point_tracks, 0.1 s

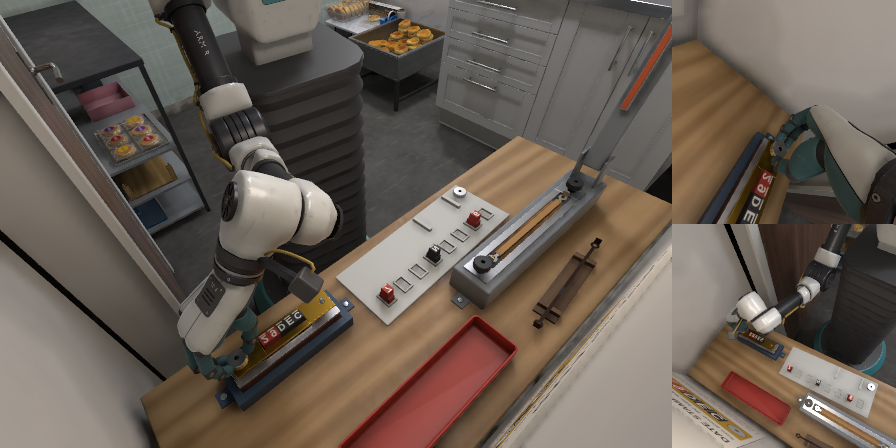R -135 177 496, 8 68 73, -74 53 -41, 20, tips 16 30 124, 24 66 124, 7 63 125, -10 43 56, -22 42 51. Base. Camera 551, -8 -68 -73
0: (204.6, 308.9, 0.408)
1: (247.2, 344.0, 0.504)
2: (222.3, 364.0, 0.488)
3: (0.016, 0.030, 0.124)
4: (0.024, 0.066, 0.124)
5: (0.007, 0.063, 0.125)
6: (-0.010, 0.043, 0.056)
7: (-0.022, 0.042, 0.051)
base: (0.000, 0.000, 0.000)

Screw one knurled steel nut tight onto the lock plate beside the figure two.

0: (206.4, 308.6, 0.408)
1: (245.5, 350.9, 0.498)
2: (227.3, 356.5, 0.494)
3: (0.016, 0.041, 0.121)
4: (0.024, 0.065, 0.125)
5: (0.006, 0.054, 0.121)
7: (-0.021, 0.041, 0.052)
